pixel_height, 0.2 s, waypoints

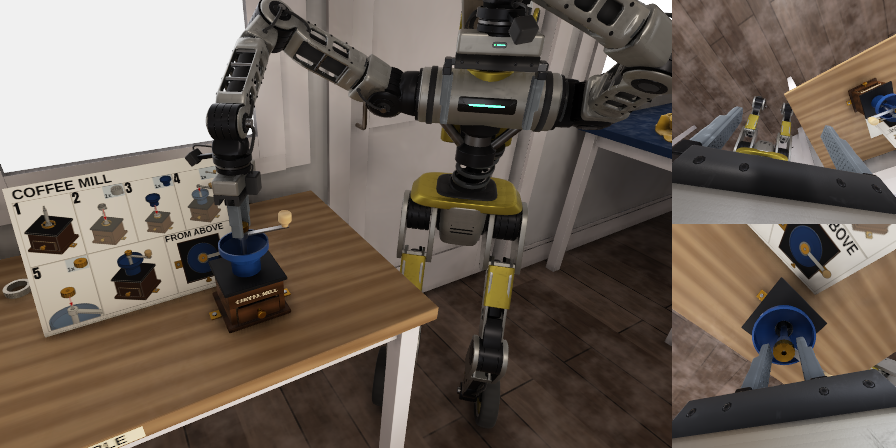R -186 438 741, 0 100 0, 12 0 99, 35. L 227 195 656, 0 100 0, -97 0 24, 110. Base. Camera 637, 0 50 86, 100 0 0

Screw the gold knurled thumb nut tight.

R240225199500445501500 L484117441 B500500500
